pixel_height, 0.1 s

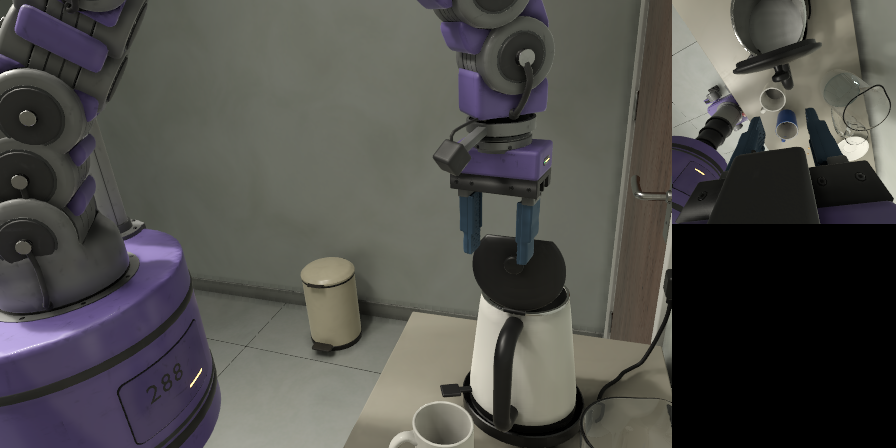R 159 264 512, -1 100 2, 79 2 -61, 52. Camera 603, -5 38 92, 99 12 0

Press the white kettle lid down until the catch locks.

R506262317499491500500
